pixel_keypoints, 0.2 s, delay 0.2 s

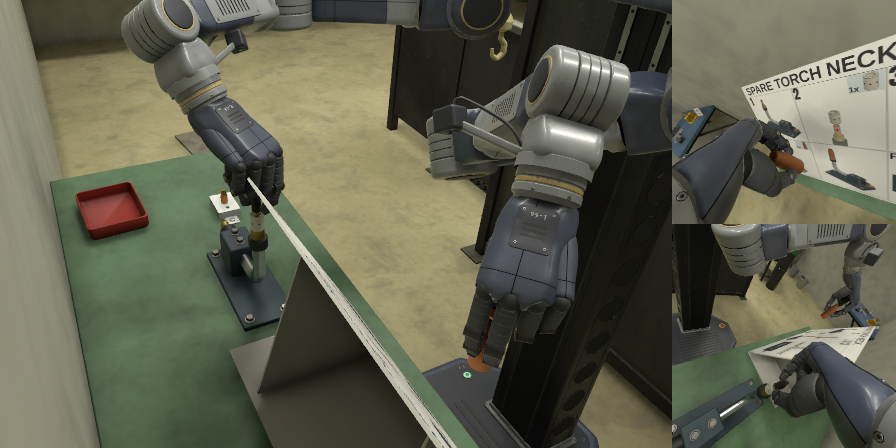R -106 -31 764, -4 81 58, 86 33 -40, 6, tips 16 33 124, 15 64 125, 6 46 63, -10 43 56, -22 42 51. L 144 106 553, -4 82 58, 40 -52 76, 17, tips 16 -30 124, 24 -62 126, 6 -61 126, -10 -43 56, -22 -42 51. Base. Camera 607, 4 -82 -58

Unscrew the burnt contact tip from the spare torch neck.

R414336501417452511419472490t499494500i500502500m500498509r500497506l501498507 L677512501652654490648676511t502486496i498510497m500507497r500500500l500500500 B500500500
